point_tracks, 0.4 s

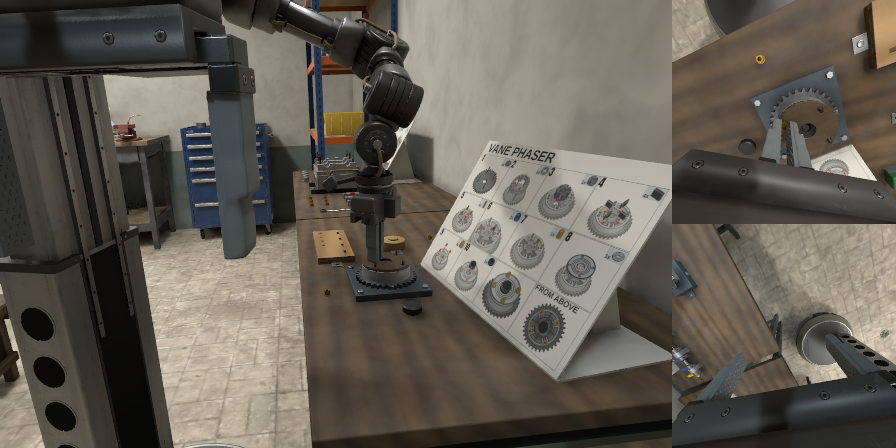R -106 3 209, 3 96 28, -99 0 10, 110. L 74 57 801, 3 96 27, 48 -26 84, 9. Base. Camera 352, -3 -96 -27
0: (68.5, -50.1, 0.175)
1: (247.0, 228.2, 0.202)
2: (-2.4, 228.0, 0.215)
10: (373.8, 190.5, 0.768)
11: (377.1, 250.6, 0.814)
12: (370.9, 255.4, 0.789)
base: (0.000, 0.000, 0.000)

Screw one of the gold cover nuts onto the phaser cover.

0: (68.6, -50.2, 0.175)
1: (247.0, 227.9, 0.202)
2: (-2.2, 227.8, 0.216)
10: (373.9, 194.5, 0.770)
11: (376.9, 254.5, 0.814)
12: (371.3, 259.0, 0.792)
base: (0.000, 0.000, -0.001)
